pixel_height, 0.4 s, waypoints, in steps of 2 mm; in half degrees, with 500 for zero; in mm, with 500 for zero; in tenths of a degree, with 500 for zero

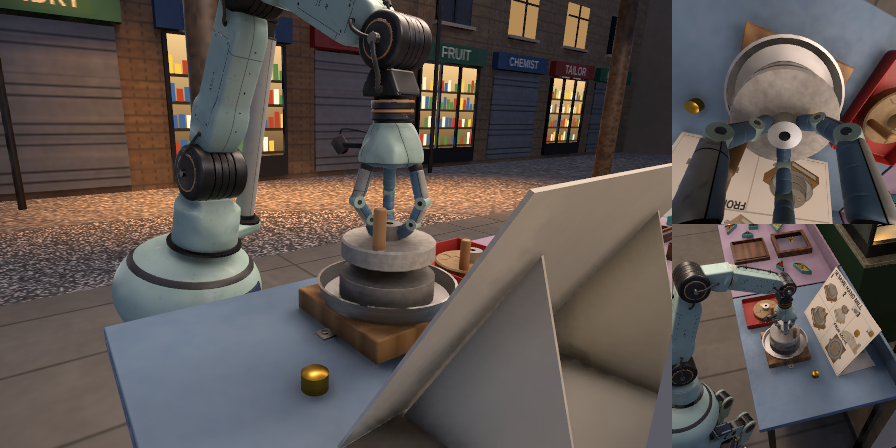R 79 152 593, 1 100 0, 91 -1 41, 30, tips 0 -23 146, 21 12 146, -20 11 146. Base. Camera 1118, 0 24 97, 100 -1 0

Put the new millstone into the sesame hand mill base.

R387239472500500500485t500522489i474485484m528483481 B500500500
